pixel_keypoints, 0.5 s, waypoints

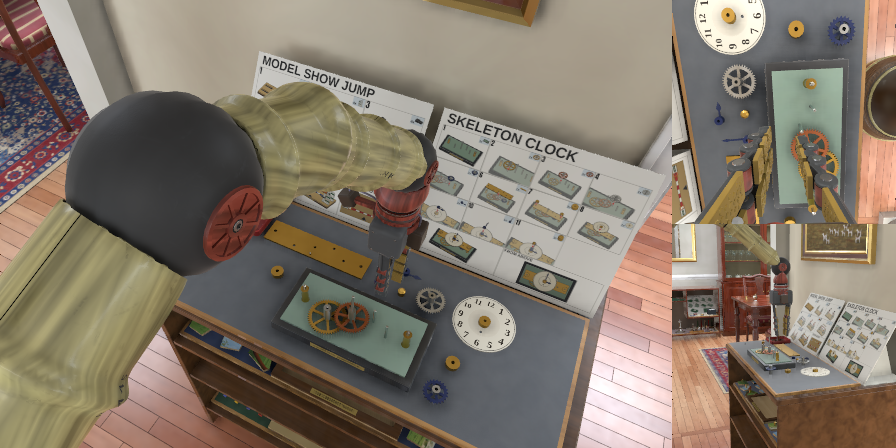R 87 93 885, -1 63 77, -46 69 -57, 27. Base. Camera 895, 1 -64 -77

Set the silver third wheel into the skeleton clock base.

R609516559603563552594592554 B500500500
